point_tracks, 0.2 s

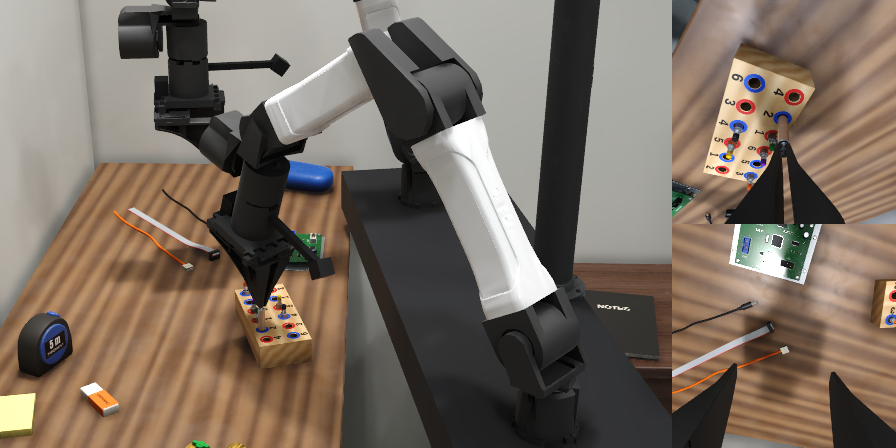R -168 -108 1650, -2 91 41, 13 41 -90, 75. L -97 97 1459, -22 76 61, -71 30 -64, 4. Camera 784, 0 -91 -42
0: (218.5, 70.8, 1.601)
1: (219.4, 138.7, 1.693)
2: (222.1, 161.2, 1.607)
10: (278.3, 227.7, 1.386)
11: (253.7, 300.9, 1.451)
12: (267.8, 294.4, 1.466)

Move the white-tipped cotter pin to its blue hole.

0: (218.5, 70.9, 1.601)
1: (219.5, 138.7, 1.693)
2: (222.2, 161.2, 1.607)
10: (278.7, 237.7, 1.391)
11: (255.4, 309.8, 1.458)
12: (266.8, 304.4, 1.471)
